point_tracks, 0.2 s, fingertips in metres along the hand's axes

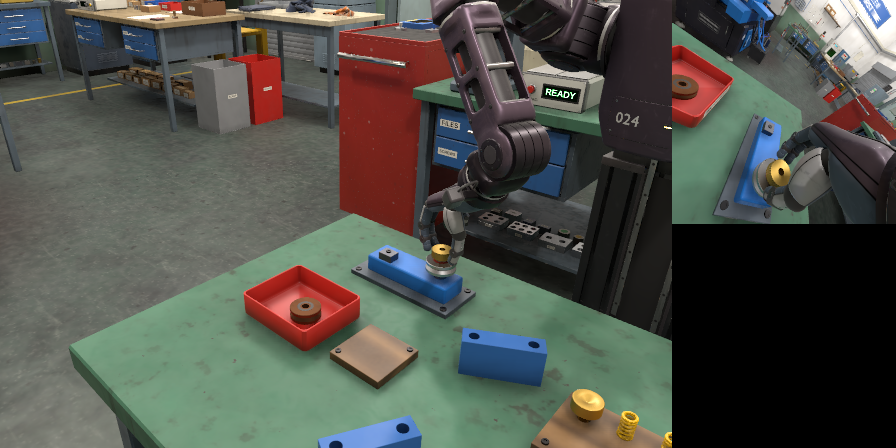R 151 37 778, 1 89 45, -45 -40 80, 36, tips 13 15 104, 20 64 106, 6 64 105, -8 34 55, -18 33 50. Base. Camera 1284, -1 -89 -45
0: (447.9, 170.2, 0.724)
1: (453.2, 257.8, 0.756)
2: (429.2, 240.6, 0.801)
3 thumb: (0.013, 0.015, 0.104)
4 index: (0.020, 0.064, 0.106)
5 middle: (0.006, 0.064, 0.105)
6 ring: (-0.008, 0.034, 0.055)
7 little: (-0.018, 0.033, 0.050)
base: (0.000, 0.000, 0.000)

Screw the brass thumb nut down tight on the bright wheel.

0: (447.6, 169.9, 0.724)
1: (459.2, 253.9, 0.764)
2: (422.6, 243.4, 0.792)
3 thumb: (0.013, 0.014, 0.104)
7 little: (-0.017, 0.032, 0.049)
